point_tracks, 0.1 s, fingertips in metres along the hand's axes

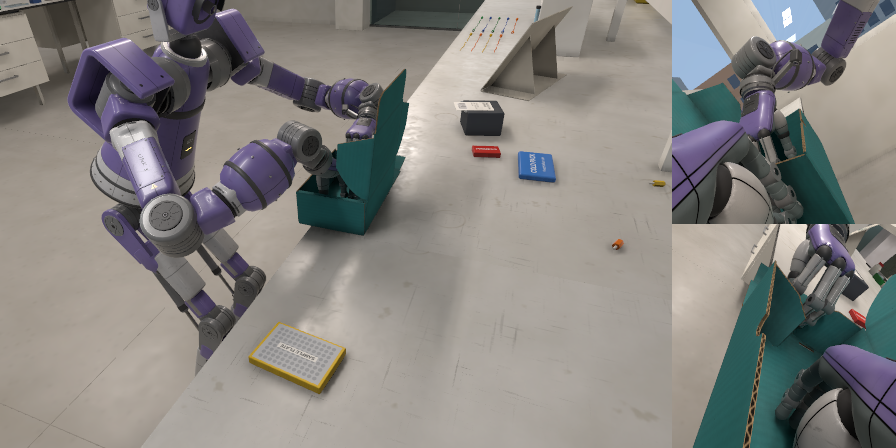R 4 -47 1090, 12 86 49, 63 -45 64, 40, tips 15 19 125, 21 74 126, 4 74 125, -13 75 122. L 37 -145 1198, -16 98 11, 24 -6 97, 0, tips 13 -43 122, 22 -49 125, 4 -50 125, -12 -51 121. Base. Camera 1479, -2 -83 -55
0: (330.6, 155.2, 1.031)
1: (328.8, 208.4, 1.071)
2: (344.6, 197.7, 1.109)
3 thumb: (0.015, 0.019, 0.125)
4 index: (0.021, 0.074, 0.126)
5 middle: (0.004, 0.074, 0.125)
6 ring: (-0.013, 0.075, 0.122)
10: (357.2, 119.9, 1.185)
11: (350.2, 166.8, 1.207)
12: (348.6, 166.4, 1.188)
13 thumb: (0.013, -0.043, 0.122)
14 index: (0.022, -0.049, 0.125)
15 middle: (0.004, -0.050, 0.125)
16 ring: (-0.012, -0.051, 0.121)
base: (0.000, 0.000, 0.000)

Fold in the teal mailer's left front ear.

0: (330.8, 160.8, 1.037)
1: (328.3, 213.7, 1.077)
2: (344.6, 202.5, 1.116)
4 index: (0.022, 0.078, 0.126)
10: (347.7, 121.1, 1.160)
11: (340.6, 168.4, 1.194)
12: (338.6, 168.7, 1.175)
14 index: (0.022, -0.049, 0.126)
15 middle: (0.004, -0.049, 0.125)
16 ring: (-0.012, -0.051, 0.122)
